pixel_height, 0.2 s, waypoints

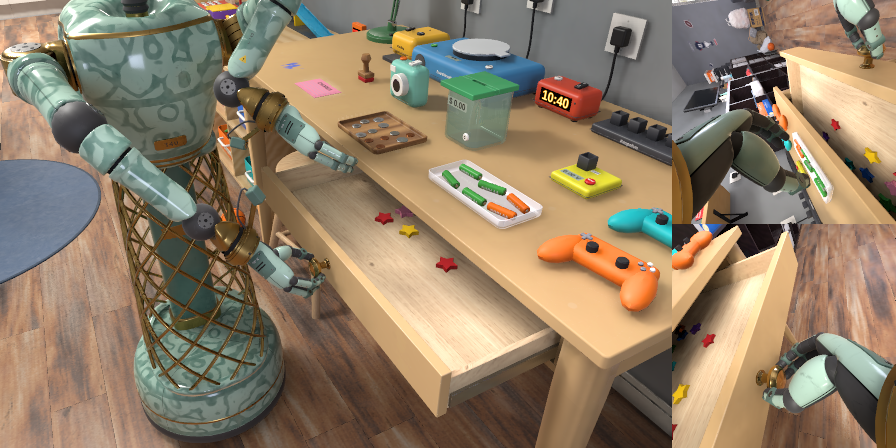R -52 555 709, 66 44 61, 39 50 -77, 26, tips 14 20 104, 18 59 105, 2 57 105. L -3 395 794, 73 57 37, -45 0 89, 49, tips 13 -9 105, 18 -70 106, 3 -70 105. Camera 584, -1 55 83, 100 2 0

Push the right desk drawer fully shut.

R318264029500500499485t503528489i499480493m501490496 L339157189500500500500t500500500i500500500m500500500
